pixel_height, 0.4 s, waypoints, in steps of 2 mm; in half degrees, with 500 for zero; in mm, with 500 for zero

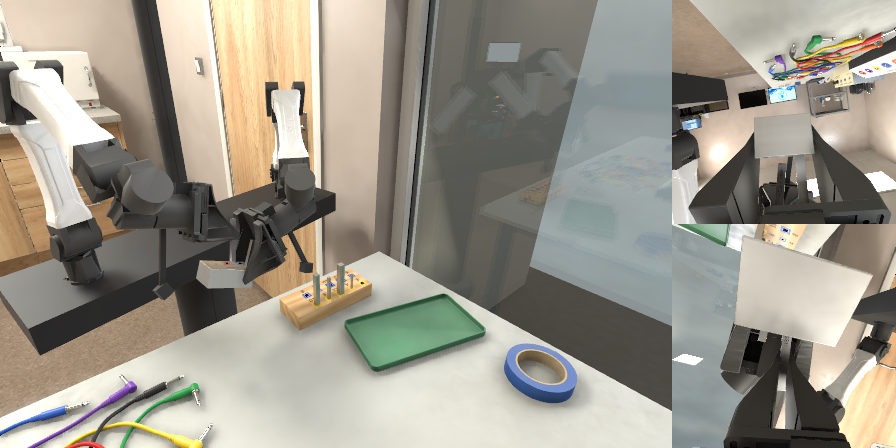R -193 330 636, 72 29 63, -69 22 69, 7. L -181 406 623, -69 31 -65, 66 -8 -74, 50. Camera 1323, 0 43 90, 100 0 0

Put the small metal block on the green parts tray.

R231236495500500500495 L240273459500499500490
